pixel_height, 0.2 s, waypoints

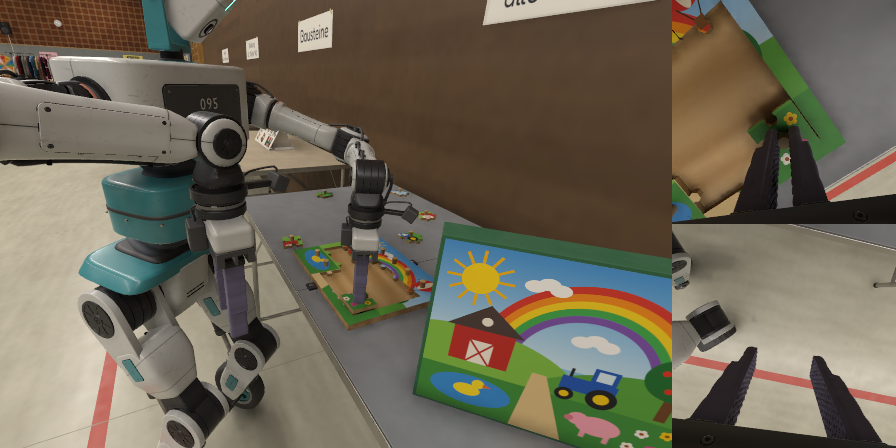R -143 330 403, 0 100 0, 49 0 -87, 58. L 66 418 585, 0 100 0, -3 0 -100, 11. Base. Camera 458, 2 40 92, 100 -4 0

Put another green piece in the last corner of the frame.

R232312128 L358295036500500500489 B500500500
